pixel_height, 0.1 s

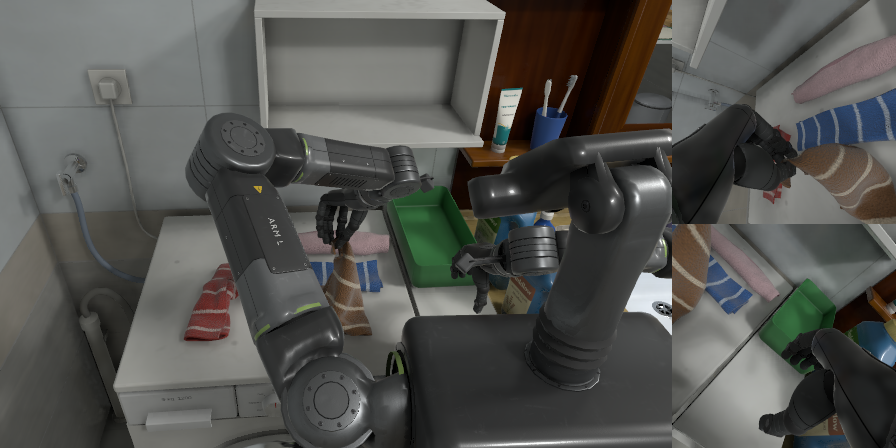R 278 664 730, -2 100 8, -25 -8 97, 75, tips 15 2 124, 21 92 125, 4 92 125, -13 92 121, -28 94 107. L 23 604 804, -26 95 -16, 52 0 -85, 0, tips 13 -36 125, 22 -51 126, 4 -50 126, -12 -47 122, -28 -49 110. Base. Camera 786, 2 58 82, 100 -3 0

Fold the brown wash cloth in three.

R466288122500500500501t499499500i500500500m500500500r500500500l500500500 L340239175500500500500t506470488i497516493m501509495r500499500l500499500 B500500500
